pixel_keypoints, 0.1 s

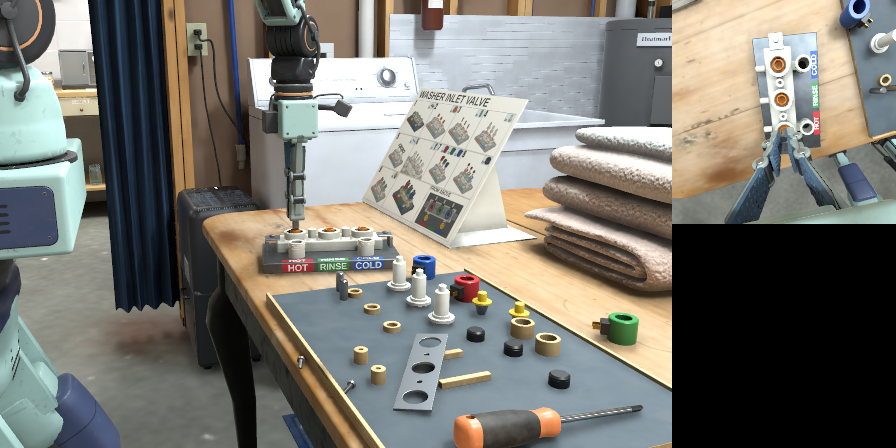R -69 -28 1140, 0 97 25, 27 24 -93, 11. Camera 1112, 0 -97 -25

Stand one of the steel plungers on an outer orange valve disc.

R458372500457475498460480502
